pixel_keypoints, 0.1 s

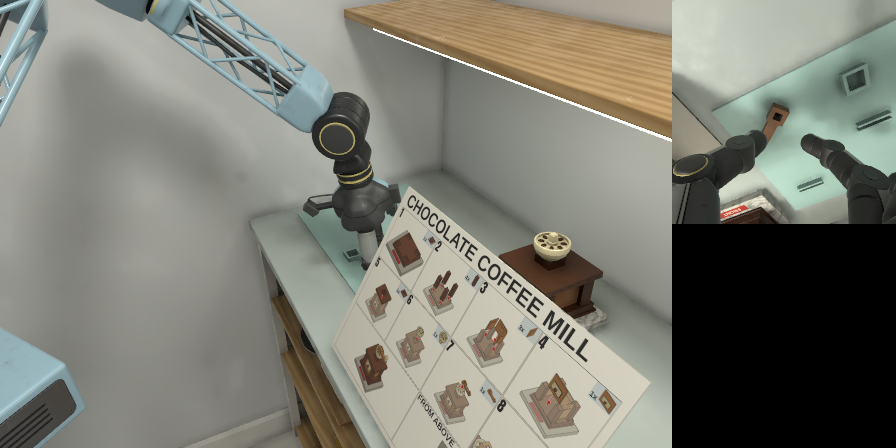R 78 63 970, 25 78 58, 9 -61 78, 37, tips 0 -31 176, 30 124 157, 0 29 178, -30 124 157. Base. Camera 1438, -8 -85 -52

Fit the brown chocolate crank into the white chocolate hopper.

R529471501537565499541535498t500500500i500500500m500499500r500500500 B500500500
